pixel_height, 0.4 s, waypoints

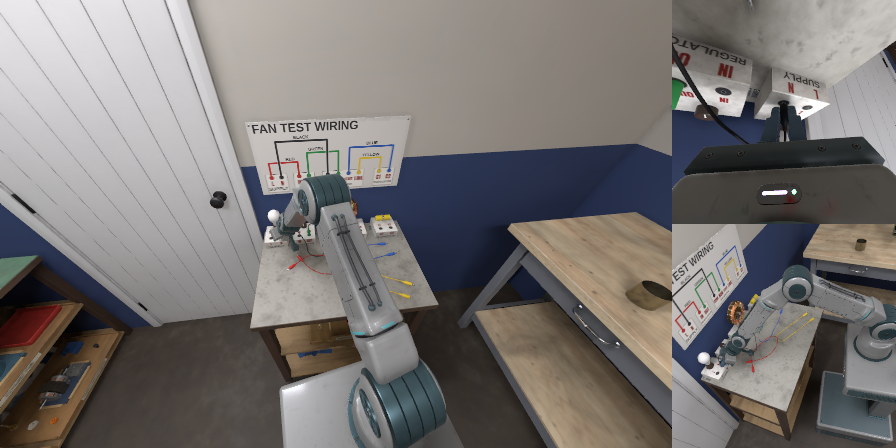R -245 704 714, -36 78 51, -80 2 -60, 11. Base. Head -16 42. Camera 772, 0 67 74, 100 0 0

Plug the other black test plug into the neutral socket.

R280234063499500500489 B500500500 E500499
